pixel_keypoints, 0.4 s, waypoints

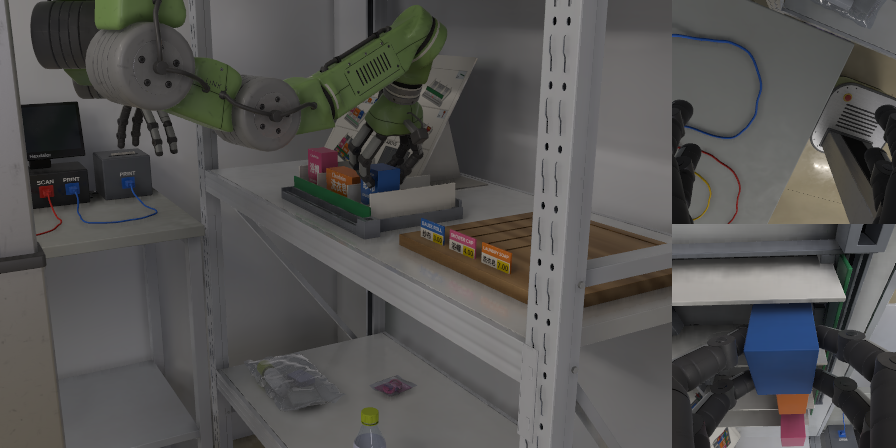R 76 -88 1327, -18 79 59, -88 13 -45, 40, tips 18 -29 146, 18 27 146, -18 27 146, -18 -28 146. L -411 -171 1675, 1 96 27, 72 17 -67, 126, tips 18 74 147, 18 -74 147, -18 -74 147, -18 74 147. Base. Camera 359, -1 -96 -27

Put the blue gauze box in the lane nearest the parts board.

R559335500553423498531427503t500510497i500487497m500488498r500514497 L307298500 B500500500
